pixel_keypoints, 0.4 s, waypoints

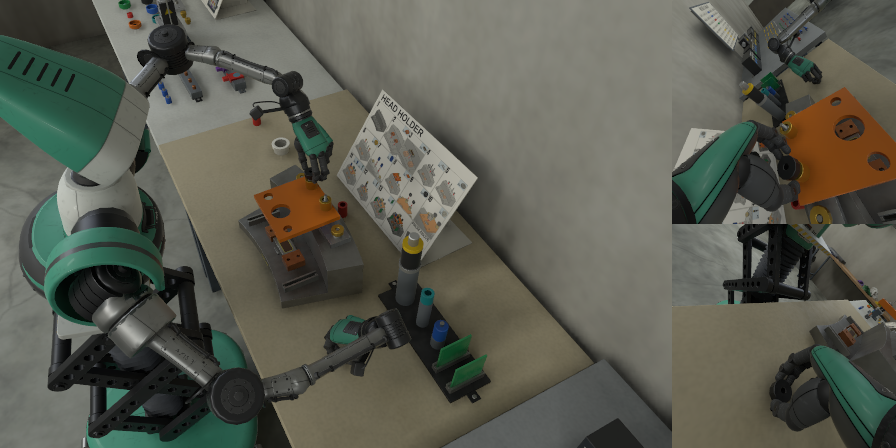R 18 304 1277, 0 67 74, -83 -42 37, 25, tips 15 28 124, 24 67 125, 6 69 125, -10 42 56, -22 41 51. L -62 -131 1394, 1 66 75, -59 -60 54, 38, tips 16 -20 124, 23 -74 125, 7 -73 125, -10 -40 63, -21 -38 57. Base. Camera 1168, -1 -67 -74

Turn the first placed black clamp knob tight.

R507654501512701502502691498t504532486i497482494m499481492r500500500l500500500 L472365500462419492487424507t500500500i500499500m500500501r500500503l500499502 B500500500
